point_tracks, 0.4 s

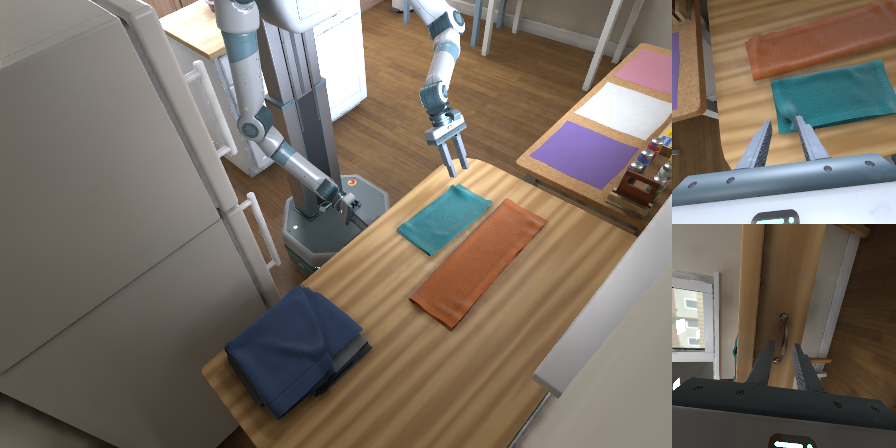R 143 40 1488, 70 65 -30, -7 48 88, 33. L 404 -179 1416, 40 84 37, -80 52 -30, 45. Base. Camera 1882, -12 -63 -76
0: (352.0, 212.0, 1.524)
1: (377.7, 230.9, 1.465)
2: (375.3, 237.8, 1.511)
10: (446.5, 135.2, 1.372)
11: (450.6, 173.3, 1.406)
12: (464.7, 163.8, 1.426)
base: (0.000, 0.000, 0.000)

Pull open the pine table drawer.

0: (353.5, 213.3, 1.521)
1: (379.4, 232.4, 1.462)
2: (376.9, 239.3, 1.509)
10: (446.3, 135.1, 1.372)
11: (450.5, 173.2, 1.406)
12: (464.6, 163.7, 1.426)
